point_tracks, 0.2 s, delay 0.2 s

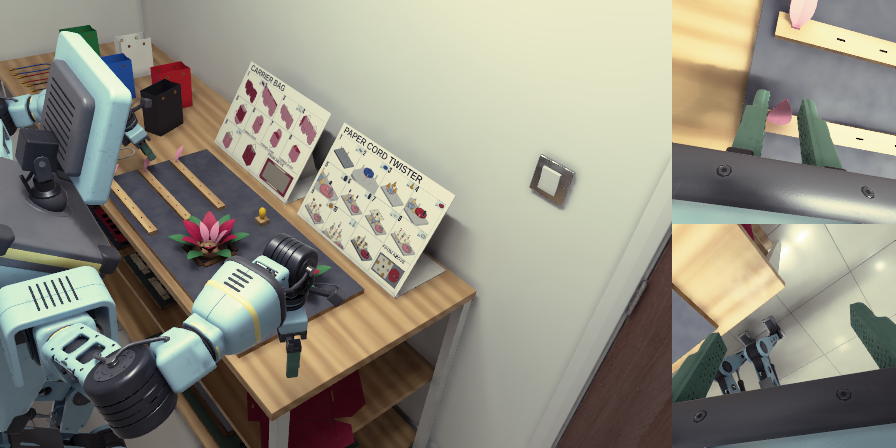R -92 223 1104, -8 79 61, 25 61 -75, 110. L -563 -212 1807, 25 58 77, 63 51 -59, 27. Base. Camera 1062, 9 -79 -61
0: (287.1, 297.6, 1.031)
1: (278.5, 318.6, 1.153)
2: (291.7, 372.4, 1.055)
10: (127.0, 124.2, 1.715)
11: (151.2, 156.0, 1.794)
12: (144.3, 149.2, 1.821)
base: (0.000, 0.000, 0.000)

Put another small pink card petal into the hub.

10: (127.6, 127.6, 1.721)
11: (151.3, 158.8, 1.801)
12: (145.0, 152.6, 1.826)
